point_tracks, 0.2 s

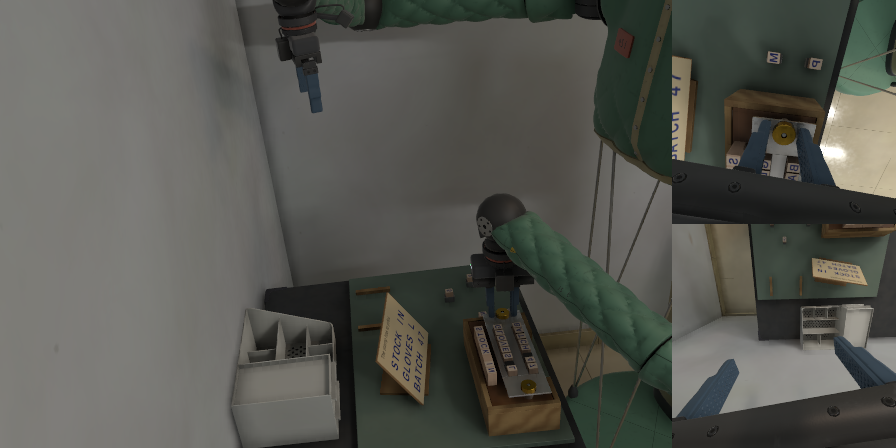R -49 -241 1268, 13 85 51, 21 48 -85, 110. L 323 166 1313, 13 85 51, 99 -7 -14, 31. Camera 961, -13 -85 -51
0: (298.8, 30.5, 1.207)
1: (303.1, 83.7, 1.323)
2: (315.7, 105.6, 1.213)
10: (500.8, 257.5, 1.251)
11: (514.8, 307.7, 1.309)
12: (487.9, 309.2, 1.316)

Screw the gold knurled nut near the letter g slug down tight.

0: (298.9, 30.4, 1.207)
1: (303.1, 83.6, 1.324)
2: (315.8, 105.5, 1.213)
10: (501.5, 257.4, 1.251)
11: (510.1, 307.5, 1.312)
12: (492.9, 309.3, 1.314)
